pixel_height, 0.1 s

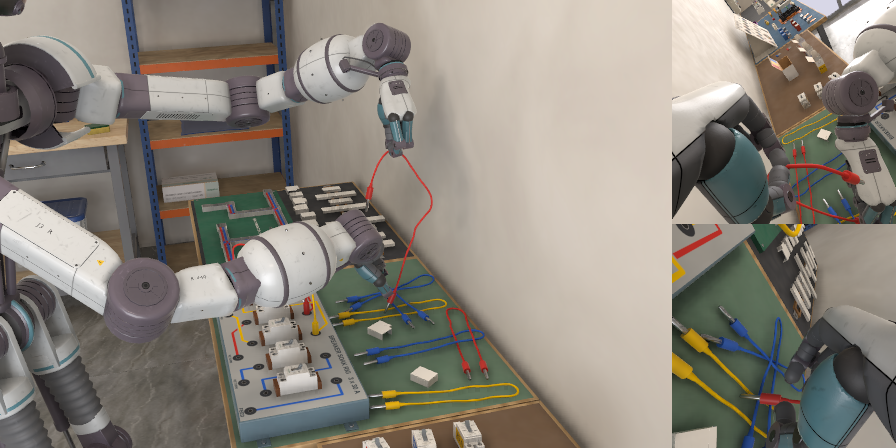R 85 767 1466, 48 86 17, -20 -8 98, 12, tips 24 35 133, 26 81 135, 9 55 93. L 113 467 1497, 1 100 -3, -25 4 97, 0, tips 24 -49 132, 29 -62 134, 9 -56 78. Base. Camera 843, -1 38 92, 100 4 0

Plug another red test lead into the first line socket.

R388293051503500492500t499500500i500501500m500500500 L395155377t503480488i504519486m500501501 B500500500
